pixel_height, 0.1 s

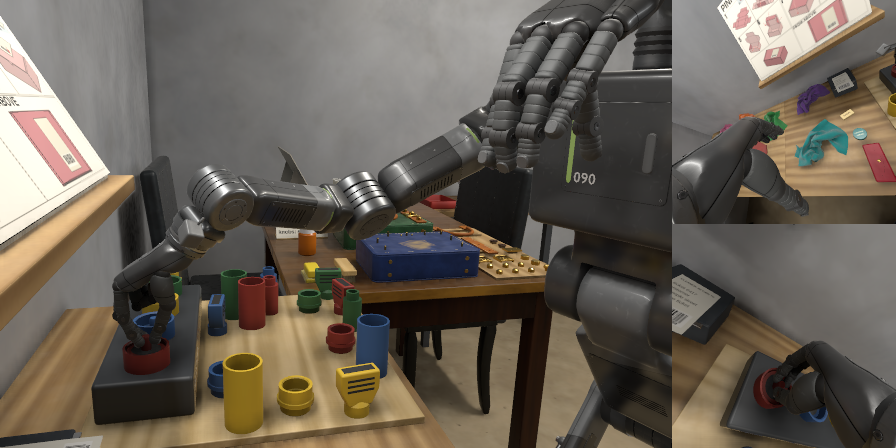R -258 318 665, -1 100 0, -100 -1 -6, 3, tips 15 36 124, 24 54 125, 5 55 125, -10 43 56, -22 41 51. L 163 28 398, 0 100 0, 84 0 54, 96, tips 15 12 123, 21 -106 124, 4 -106 125, -13 -107 122, -28 -104 102. Base. Camera 434, 0 22 97, 100 -2 0

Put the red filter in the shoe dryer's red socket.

R146341105500500499497t502518493i498493497m500491496r500500500l501499501 L546147406500500500500 B500500500
